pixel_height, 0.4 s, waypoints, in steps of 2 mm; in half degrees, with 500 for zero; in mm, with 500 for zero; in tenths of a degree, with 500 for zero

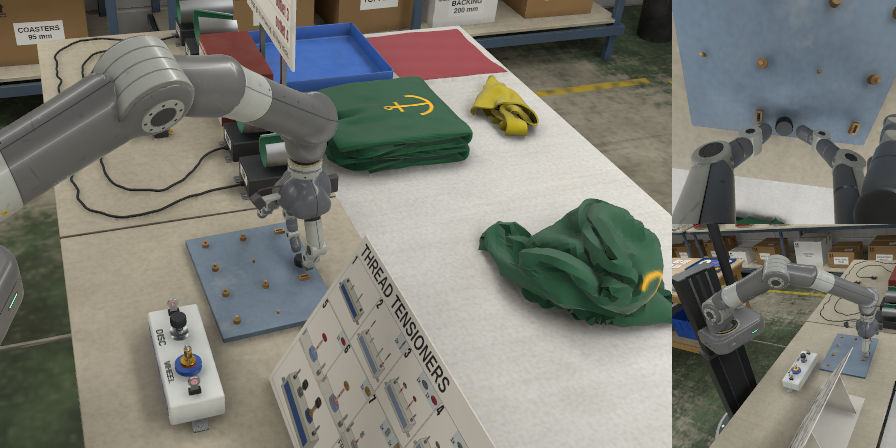R -17 953 1224, 0 100 0, -44 0 90, 32, tips 0 -29 176, 30 125 157, 0 27 178, -30 124 157. Base. Camera 1872, 3 59 81, 100 -5 0

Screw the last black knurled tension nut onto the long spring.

R301254453500500500489t500505500i500499501m500494500r500500500 B500500500
